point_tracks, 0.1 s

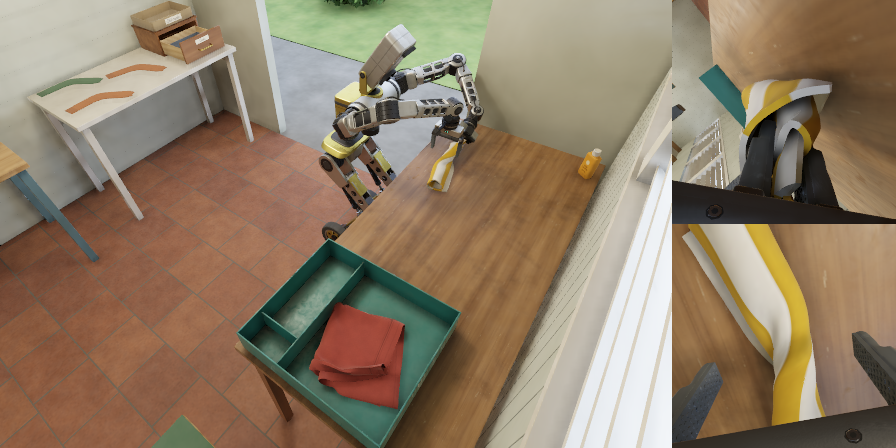R 476 -325 1686, 5 67 74, -80 -42 43, 106. L 552 -348 1791, -53 83 -16, 79 55 25, 15. Base. Camera 1180, -5 -67 -74
0: (448.7, 125.0, 1.597)
1: (457.5, 153.5, 1.659)
2: (430.9, 143.7, 1.713)
10: (466.3, 127.4, 1.810)
11: (456.8, 150.2, 1.795)
12: (451.4, 145.6, 1.786)
base: (0.000, 0.000, 0.000)

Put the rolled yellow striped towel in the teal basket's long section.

0: (448.7, 124.9, 1.598)
1: (457.5, 153.5, 1.659)
2: (431.0, 143.7, 1.714)
10: (466.4, 127.4, 1.810)
11: (456.6, 150.0, 1.795)
12: (451.7, 145.8, 1.786)
